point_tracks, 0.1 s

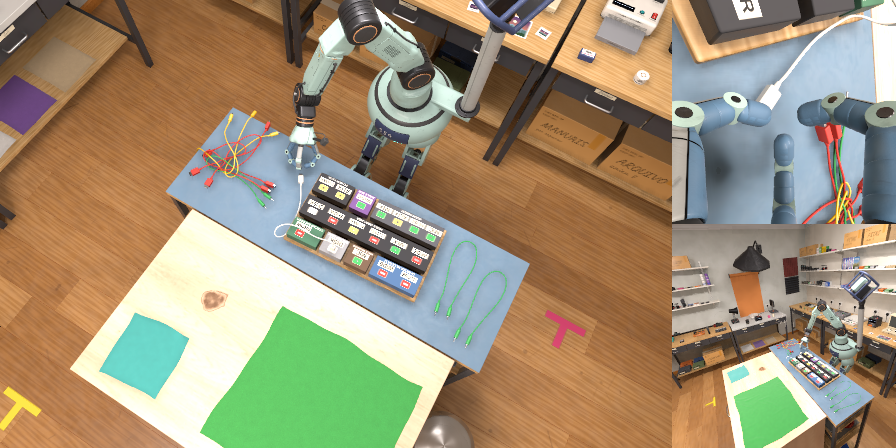R -123 -193 1780, -12 92 38, -90 6 -42, 25, tips 0 -20 132, 18 10 133, -18 10 132. Base. Camera 1626, 2 -38 -92
0: (302.7, 133.1, 1.734)
1: (305.4, 167.1, 1.789)
2: (293.3, 167.3, 1.771)
3: (0.000, -0.020, 0.132)
4: (0.018, 0.010, 0.133)
5: (-0.018, 0.010, 0.132)
base: (0.000, 0.000, 0.000)

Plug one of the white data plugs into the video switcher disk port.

0: (300.3, 140.8, 1.737)
1: (305.4, 173.7, 1.798)
2: (293.7, 175.3, 1.778)
4: (0.017, 0.010, 0.133)
